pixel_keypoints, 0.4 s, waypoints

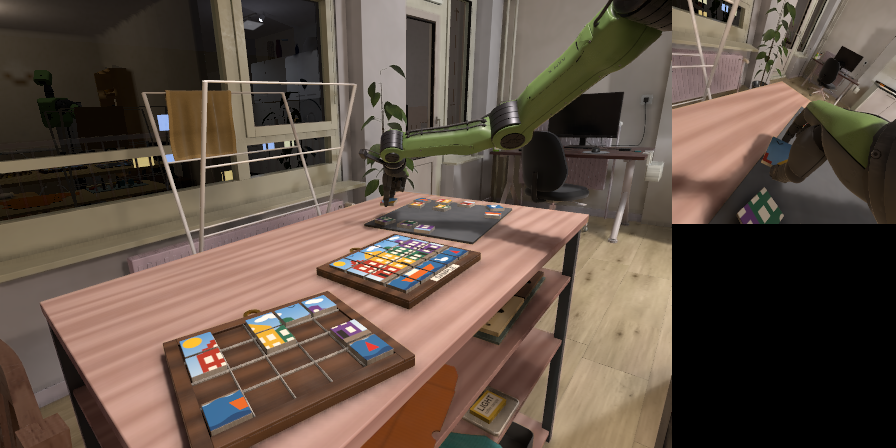R 167 -79 1179, -7 89 46, 42 -39 82, 25, tips 15 19 125, 15 73 125, 7 45 64, -10 42 56. Base. Camera 335, -5 -96 -29

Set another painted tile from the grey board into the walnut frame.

R557406498550464504553459493t501513498i501488497m500500500r500500501 B500500564
